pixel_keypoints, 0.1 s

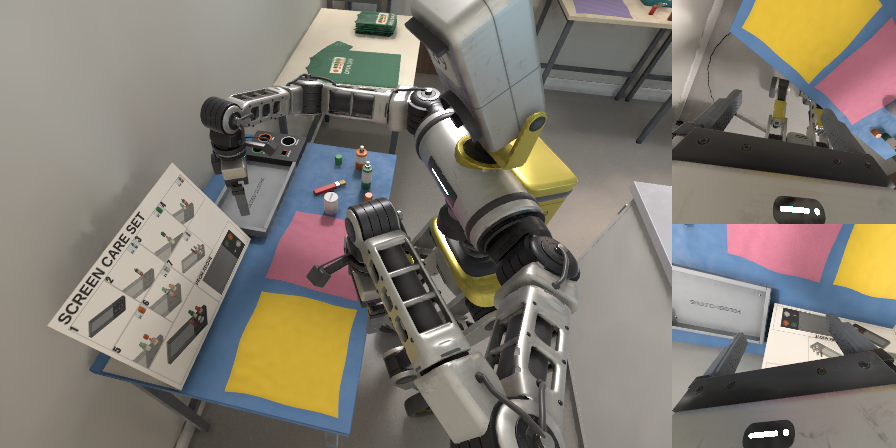R -221 -75 854, -1 64 77, 23 75 -62, 110. L 48 132 652, 0 64 77, -24 -75 62, 110. Base. Camera 839, 0 -64 -77

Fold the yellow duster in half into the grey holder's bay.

R396392499404424499408481499 L530552499516563500536657500 B506499431
